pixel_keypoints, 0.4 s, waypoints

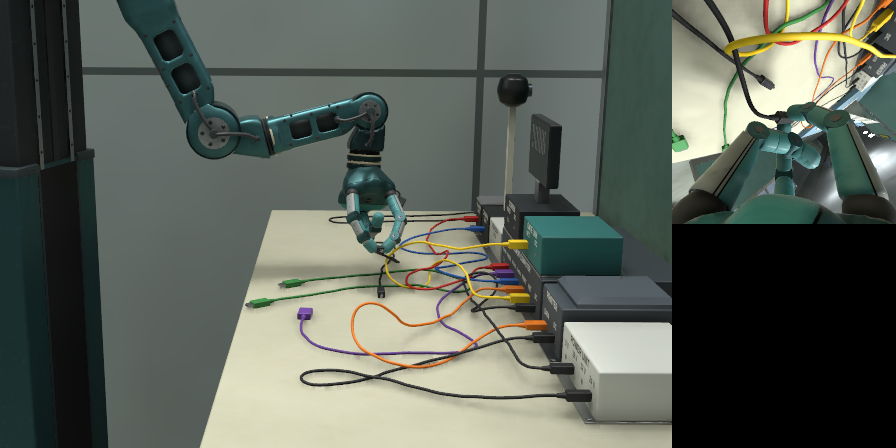R 69 39 1590, 15 84 -51, 28 -54 -80, 20, tips 0 29 104, 11 7 150, -11 7 149. Base. Camera 480, 1 -97 -23

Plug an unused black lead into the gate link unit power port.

R528444500537539496542528504t500500500i485492491m514492491 B525499449
